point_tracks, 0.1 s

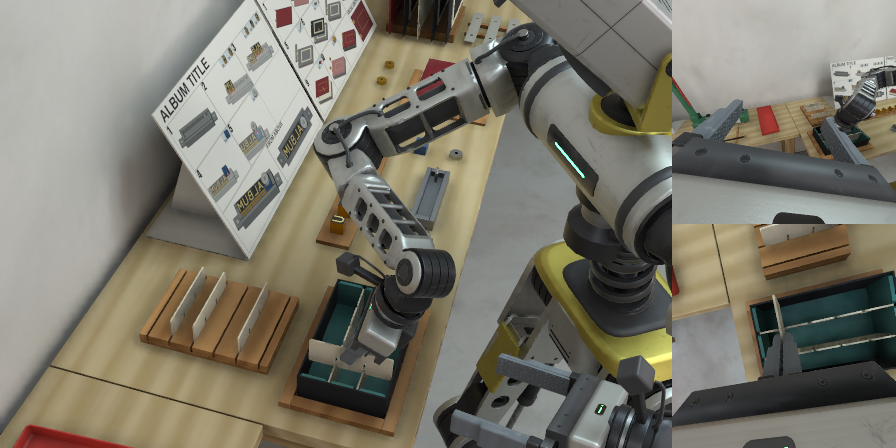R 21 183 1264, -44 58 68, 28 -63 72, 2. L 149 166 870, -86 -24 44, 50 -32 81, 110. Base. Camera 1051, 4 -75 -66
0: (390.7, 308.4, 1.183)
1: (347.7, 357.7, 1.257)
2: (351.8, 346.5, 1.272)
10: (609.7, 435.5, 0.817)
11: (509.8, 363.3, 0.922)
12: (461.3, 426.0, 0.817)
base: (0.000, 0.000, 0.000)

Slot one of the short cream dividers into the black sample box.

0: (389.4, 319.2, 1.196)
1: (347.3, 367.0, 1.271)
2: (351.0, 356.7, 1.285)
10: (609.6, 435.5, 0.817)
11: (509.8, 363.2, 0.922)
12: (461.2, 425.9, 0.817)
